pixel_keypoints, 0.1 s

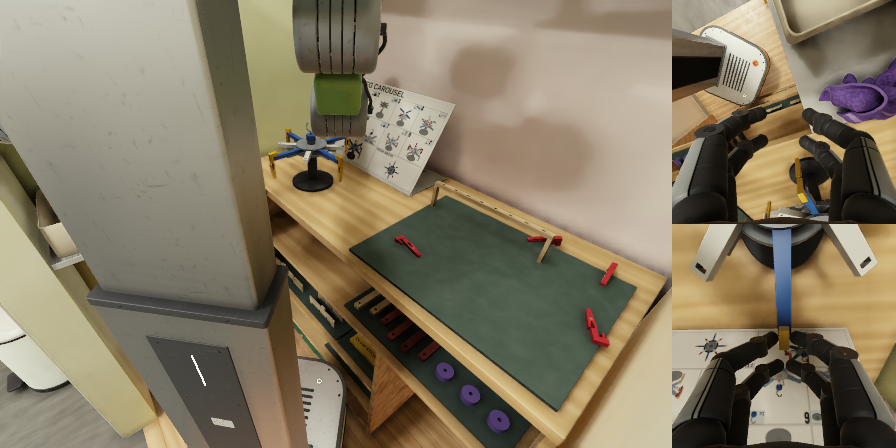R 46 -323 1123, 8 77 64, -62 -47 63, 12, tips 18 -13 147, 18 15 147, -18 9 146, -18 -8 146. L -322 -173 906, 5 79 61, -26 -58 77, 39, tips 18 27 147, 18 -27 146, -18 -27 147, -18 27 146. Base. Camera 558, 0 -80 -60

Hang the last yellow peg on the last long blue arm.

R510300494516356491508352497t500493499i500508500m500510500r500489500 L371342500384398503384414496t500501499i500500500m500500500r500500500 B500500500
